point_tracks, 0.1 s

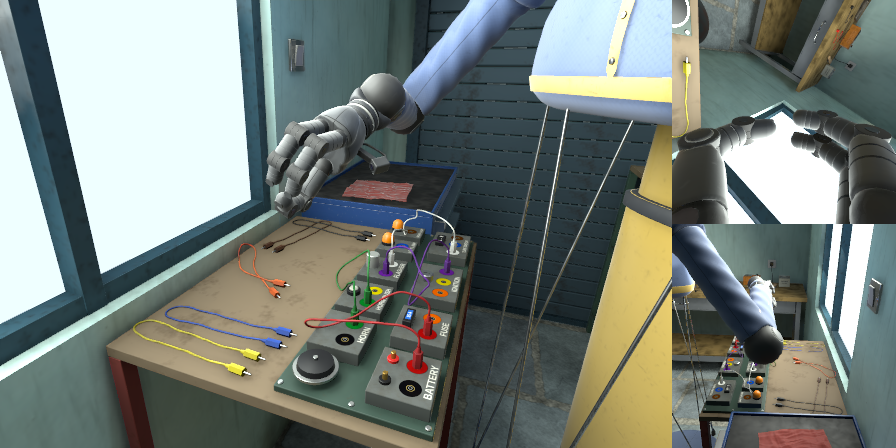R -75 -37 530, -57 65 -50, 13 -53 -84, 18, tips 0 -21 159, 15 20 160, -15 20 160. Base. Camera 453, 1 -93 -36
0: (330.9, 144.9, 0.590)
1: (278.4, 203.1, 0.546)
2: (278.8, 186.4, 0.514)
3: (0.000, -0.021, 0.159)
4: (0.015, 0.020, 0.160)
5: (-0.015, 0.020, 0.160)
base: (0.000, 0.000, 0.000)

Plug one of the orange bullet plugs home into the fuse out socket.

0: (325.9, 149.5, 0.600)
1: (281.2, 210.4, 0.551)
2: (279.7, 192.5, 0.521)
3: (0.000, -0.022, 0.159)
